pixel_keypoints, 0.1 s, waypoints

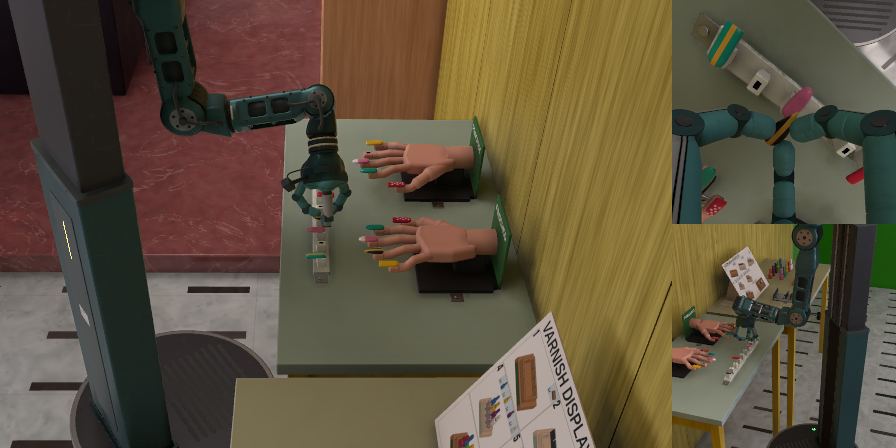R -26 -10 1735, -2 82 57, -17 -57 81, 14, tips 0 -17 137, 12 7 135, -13 7 135. Base. Camera 1151, 3 -78 -63

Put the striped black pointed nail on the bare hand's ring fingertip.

R505366536504443539502436532t500502497i498497498m502498500 B501500500
